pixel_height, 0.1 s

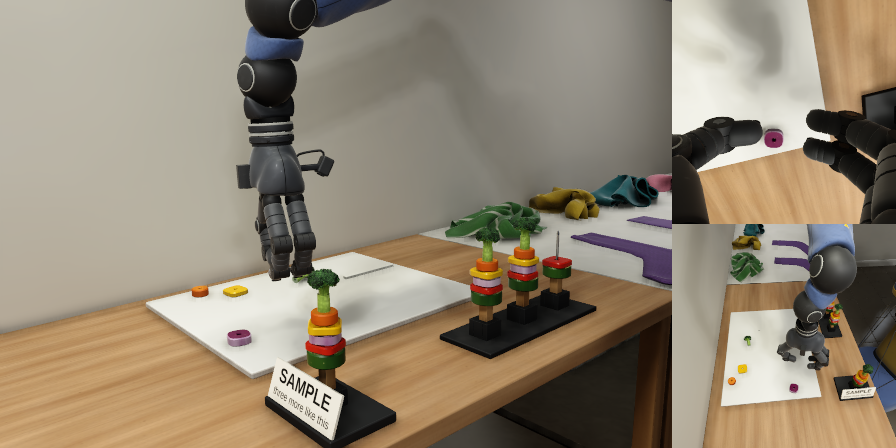R -84 242 806, 2 100 -2, 34 -3 -94, 39, tips 0 -32 159, 15 29 160, -15 30 160. Camera 349, -1 21 98, 100 4 0

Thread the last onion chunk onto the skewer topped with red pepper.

R252293079500506501501t500500500i500500500m500500500
